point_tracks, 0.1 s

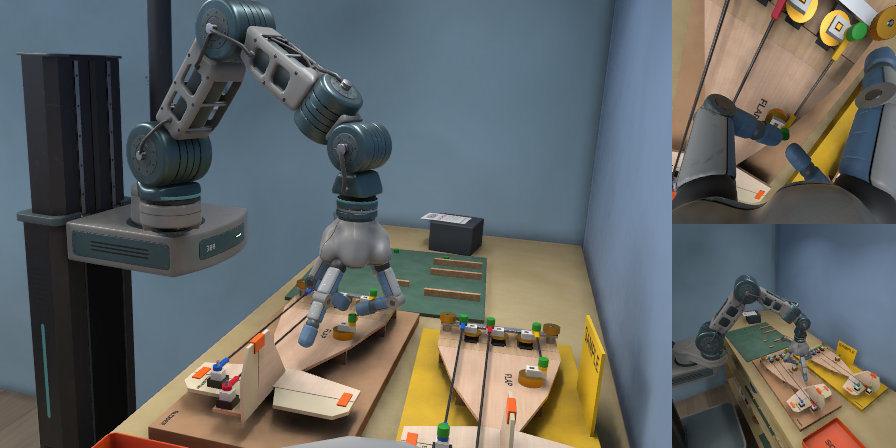R 24 144 995, -4 97 24, 84 16 -51, 13, tips 0 -16 127, 120 0 141, 0 16 128, -120 0 141. Base. Camera 1254, 4 -97 -24
0: (354.5, 242.3, 0.967)
1: (341.8, 316.9, 1.004)
2: (360.5, 322.0, 0.987)
3: (0.000, -0.016, 0.127)
4: (0.120, 0.000, 0.141)
5: (0.000, 0.016, 0.128)
6: (-0.120, 0.000, 0.141)
base: (0.000, 0.000, 0.000)

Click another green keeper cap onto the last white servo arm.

0: (354.5, 242.5, 0.967)
1: (341.7, 317.0, 1.004)
2: (360.4, 322.1, 0.987)
3: (0.000, -0.015, 0.127)
4: (0.123, 0.000, 0.139)
6: (-0.123, 0.000, 0.139)
base: (0.000, 0.000, 0.001)
